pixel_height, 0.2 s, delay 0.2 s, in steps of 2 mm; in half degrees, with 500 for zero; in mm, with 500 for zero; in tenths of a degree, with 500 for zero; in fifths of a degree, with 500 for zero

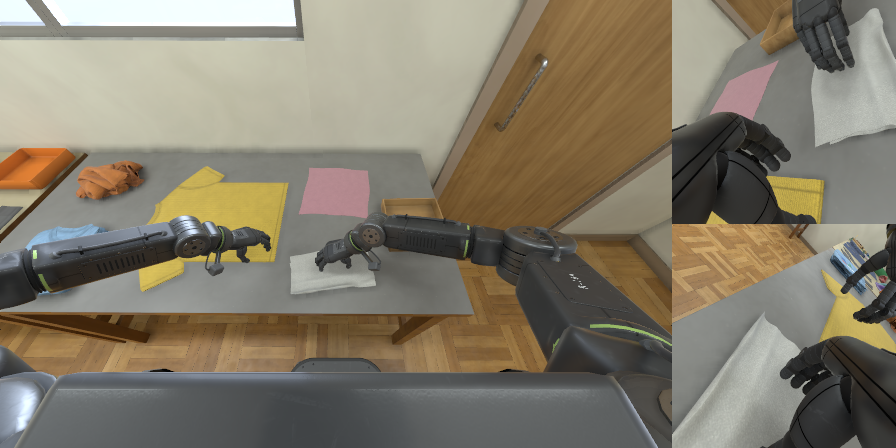R -3 621 284, -2 100 0, -100 -2 -6, 68, tips 12 -1 104, 18 79 106, 3 79 105, -11 80 102, -23 79 90. L -226 574 302, 0 100 0, -77 0 -64, 49, tips 12 -9 104, 18 -71 105, 3 -70 105, -11 -71 102, -23 -73 92. Base. Head 0 54. Camera 1446, 0 82 58, 100 0 0

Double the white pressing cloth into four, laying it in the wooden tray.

R333269399500495500501t500500500i500499500m500499500r500499500l500502499 L256253436500500500501t500500500i500500500m500501500r500501500l500500500 B500500500
